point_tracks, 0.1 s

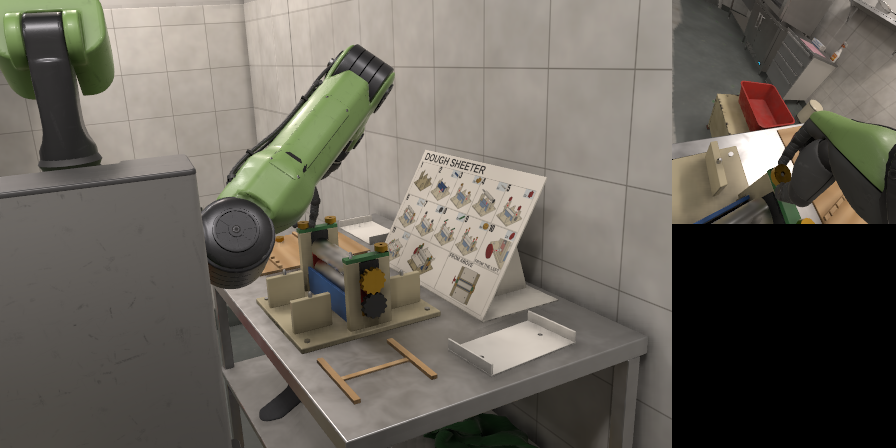R -74 -4 1316, 6 96 28, -90 -6 42, 12, tips 8 27 124, 17 62 125, 6 45 70, -10 41 62. Base. Camera 533, -6 -96 -28
0: (296.3, 166.3, 1.282)
1: (307.2, 221.5, 1.309)
2: (294.4, 220.6, 1.323)
3: (0.008, 0.027, 0.124)
4: (0.017, 0.062, 0.125)
5: (0.006, 0.045, 0.070)
6: (-0.010, 0.041, 0.062)
base: (0.000, 0.000, 0.000)

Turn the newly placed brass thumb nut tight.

0: (296.6, 166.1, 1.283)
1: (308.9, 221.3, 1.309)
2: (293.4, 220.1, 1.326)
3: (0.014, 0.023, 0.124)
4: (0.016, 0.067, 0.125)
5: (0.006, 0.045, 0.069)
